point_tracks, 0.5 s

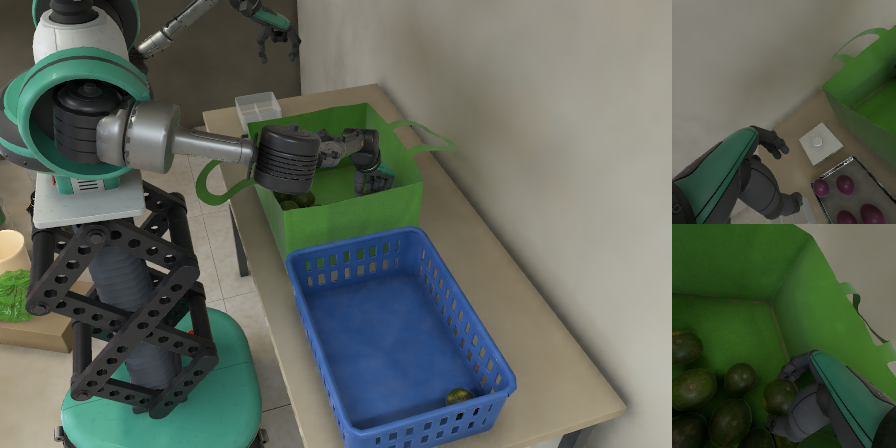R 70 -54 1442, -9 85 52, 49 -41 77, 47, tips 15 14 125, 24 75 125, 7 77 125, -10 43 56, -22 42 51. L -150 -434 1586, -1 76 66, -96 18 -23, 57, tips 15 -11 124, 24 -82 126, 6 -83 125, -10 -41 66, -21 -40 59. Base. Camera 990, 0 -75 -66
0: (370.9, 154.0, 1.380)
1: (358.1, 205.8, 1.416)
2: (370.8, 194.9, 1.468)
3: (0.015, 0.014, 0.125)
4: (0.024, 0.075, 0.125)
5: (0.007, 0.077, 0.125)
6: (-0.010, 0.043, 0.056)
7: (-0.022, 0.042, 0.051)
10: (274.6, 10.2, 1.507)
11: (262.7, 57.5, 1.577)
12: (291.6, 53.9, 1.594)
13: (0.015, -0.011, 0.124)
14: (0.024, -0.082, 0.126)
15: (0.006, -0.083, 0.125)
16: (-0.010, -0.041, 0.066)
17: (-0.021, -0.040, 0.059)
base: (0.000, 0.000, 0.000)

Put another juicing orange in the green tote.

0: (369.5, 171.4, 1.413)
1: (357.3, 222.4, 1.445)
2: (369.8, 210.4, 1.502)
3: (0.015, 0.011, 0.125)
4: (0.024, 0.078, 0.126)
5: (0.007, 0.079, 0.126)
10: (274.7, 10.3, 1.507)
11: (262.7, 57.6, 1.577)
12: (291.7, 54.0, 1.594)
base: (0.000, 0.000, -0.001)
